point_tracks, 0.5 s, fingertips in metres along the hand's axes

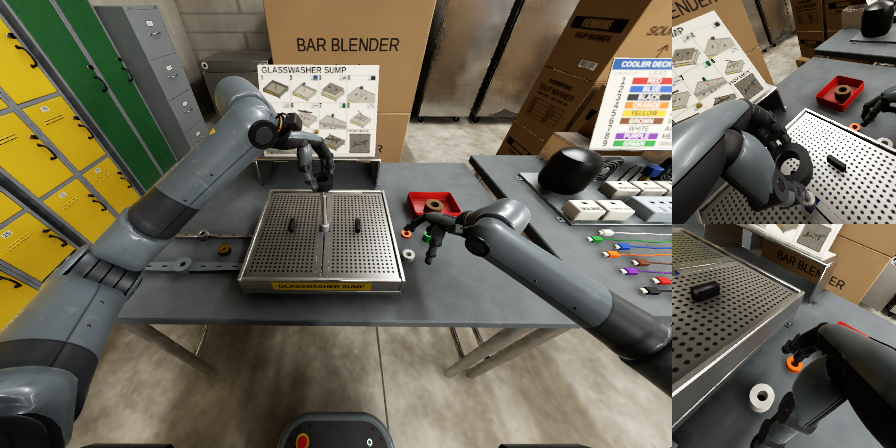R 236 53 636, -32 70 64, -18 -70 68, 96, tips 17 -13 122, 29 106 124, 6 107 124, -13 40 67. L -36 -112 536, 30 76 58, -44 64 -63, 48, tips 17 -13 124, 26 -78 124, 6 -77 125, -14 -42 56. Base. Head 0 45. Camera 553, 0 -71 -71
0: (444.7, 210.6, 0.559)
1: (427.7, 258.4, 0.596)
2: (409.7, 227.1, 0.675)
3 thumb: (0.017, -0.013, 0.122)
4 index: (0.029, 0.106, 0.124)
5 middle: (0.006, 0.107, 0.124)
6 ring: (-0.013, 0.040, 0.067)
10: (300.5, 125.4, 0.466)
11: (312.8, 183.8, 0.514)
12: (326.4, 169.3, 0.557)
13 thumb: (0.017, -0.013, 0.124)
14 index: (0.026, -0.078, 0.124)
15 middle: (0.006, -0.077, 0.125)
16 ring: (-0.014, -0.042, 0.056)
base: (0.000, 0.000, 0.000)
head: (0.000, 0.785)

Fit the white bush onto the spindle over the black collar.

0: (444.2, 212.0, 0.562)
1: (426.8, 259.4, 0.599)
2: (409.9, 228.1, 0.679)
5 middle: (0.006, 0.092, 0.124)
6 ring: (-0.013, 0.041, 0.067)
10: (300.4, 125.5, 0.467)
11: (314.3, 182.1, 0.519)
12: (325.0, 170.7, 0.553)
13 thumb: (0.019, -0.037, 0.119)
14 index: (0.025, -0.065, 0.122)
15 middle: (0.006, -0.064, 0.121)
16 ring: (-0.013, -0.042, 0.056)
head: (0.002, 0.784)
